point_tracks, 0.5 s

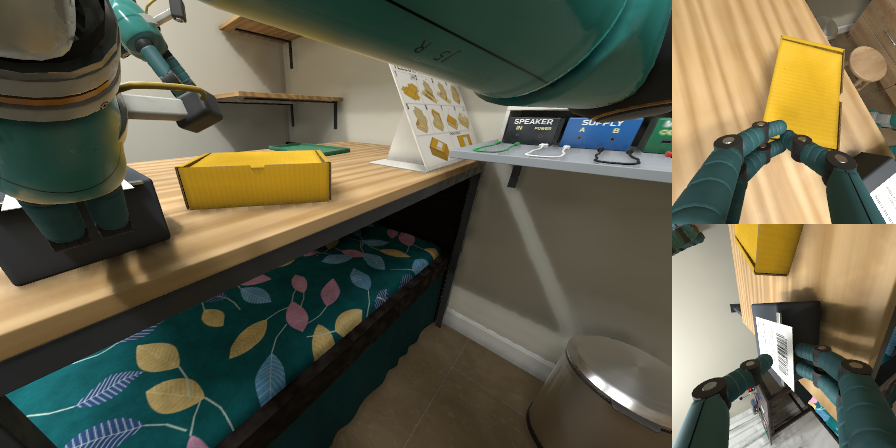R -216 -31 190, -66 22 72, 38 92 7, 24, tips 0 -21 145, 12 20 147, -12 21 146. L -242 -201 404, 49 74 45, 31 34 -89, 0, tips 0 4 144, 12 -5 146, -12 -4 146. Base. Head 0 25. Camera 977, 0 -91 -42
0: (28.5, 94.5, 0.104)
1: (57.0, 159.6, 0.189)
2: (81.8, 210.4, 0.192)
3: (0.000, -0.021, 0.145)
4: (0.012, 0.020, 0.147)
5: (-0.012, 0.021, 0.146)
10: (133.7, 28.8, 0.350)
11: (193.6, 105.9, 0.395)
12: (196.2, 107.2, 0.413)
13: (0.000, 0.004, 0.144)
14: (0.012, -0.005, 0.146)
15: (-0.012, -0.004, 0.146)
base: (0.000, 0.000, 0.000)
head: (0.001, 0.437)

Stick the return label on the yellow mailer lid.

0: (28.1, 100.8, 0.106)
1: (61.0, 171.8, 0.191)
2: (76.6, 203.7, 0.193)
3: (0.000, -0.013, 0.145)
4: (0.012, 0.011, 0.147)
5: (-0.012, 0.012, 0.146)
10: (133.6, 28.9, 0.350)
11: (193.6, 106.0, 0.395)
12: (196.2, 107.3, 0.413)
13: (0.000, 0.003, 0.143)
14: (0.012, -0.006, 0.146)
15: (-0.012, -0.003, 0.146)
